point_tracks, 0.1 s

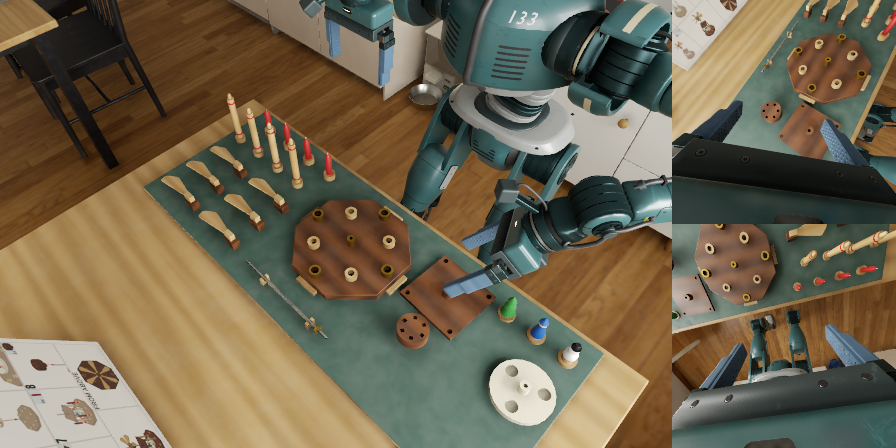R 40 -282 868, 5 61 79, -69 -56 47, 110. L 194 61 756, -65 40 64, 41 -53 74, 110. Base. Camera 833, -5 -61 -79
0: (357.1, -4.9, 0.773)
1: (385.2, 77.4, 0.838)
2: (332.3, 47.2, 0.898)
10: (534.0, 232.3, 0.679)
11: (471.0, 239.4, 0.804)
12: (452.2, 289.8, 0.707)
base: (0.000, 0.000, 0.000)

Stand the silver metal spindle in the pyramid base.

0: (357.2, -4.9, 0.773)
1: (385.3, 77.4, 0.838)
2: (332.4, 47.2, 0.898)
10: (539.6, 232.5, 0.690)
11: (480.4, 230.0, 0.819)
12: (462.5, 289.8, 0.737)
